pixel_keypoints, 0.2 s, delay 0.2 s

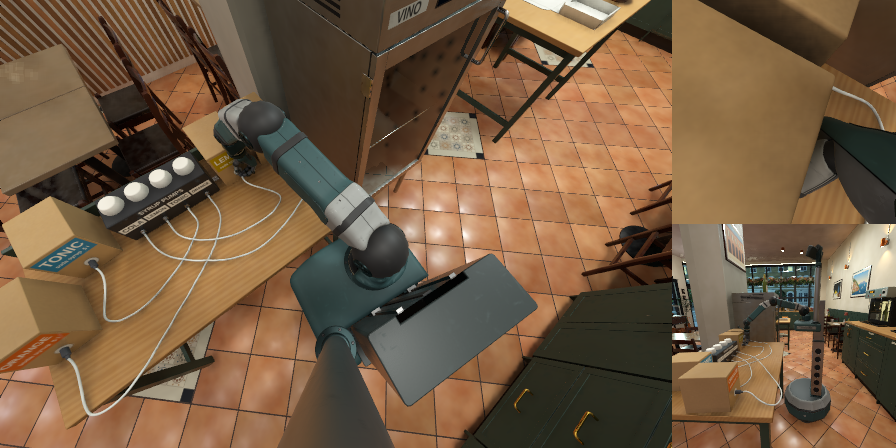R -403 -217 944, -60 47 65, 71 -5 70, 11, tips 13 37 123, 23 63 126, 7 62 126. Base. Camera 1644, 0 -39 -92

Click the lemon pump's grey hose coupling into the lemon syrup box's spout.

R415394499399422495410423504t499498500i499502500m500503500 B500500500
